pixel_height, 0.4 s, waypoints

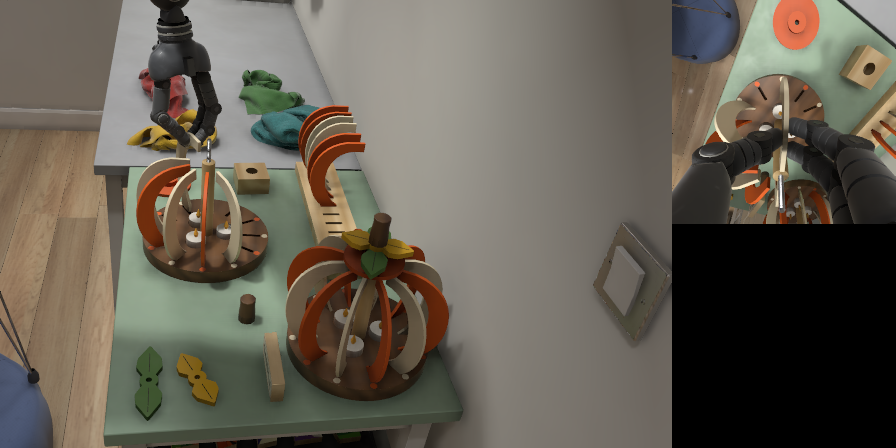R -193 626 1146, 16 98 -10, 80 -6 59, 0, tips 0 -11 175, 15 11 177, -15 11 177. Base. Camera 830, 8 57 82, 99 -13 0

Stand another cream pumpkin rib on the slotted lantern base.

R188134201500500500500t500523487i500481492m500481491 B500500500
